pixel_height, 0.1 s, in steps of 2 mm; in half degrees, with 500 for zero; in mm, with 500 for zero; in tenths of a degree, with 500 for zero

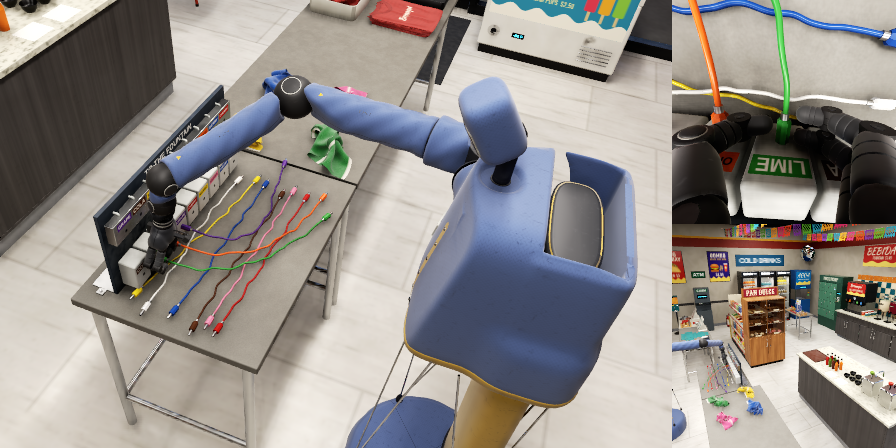R -420 1493 1288, -10 99 4, -30 1 -95, 26, tips 0 -25 159, 15 23 160, -15 23 160. Base. Camera 1547, 5 71 71, 100 -8 0

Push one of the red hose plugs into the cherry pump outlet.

R164259028500500499499t500501500i500499500m500499500 B500500500
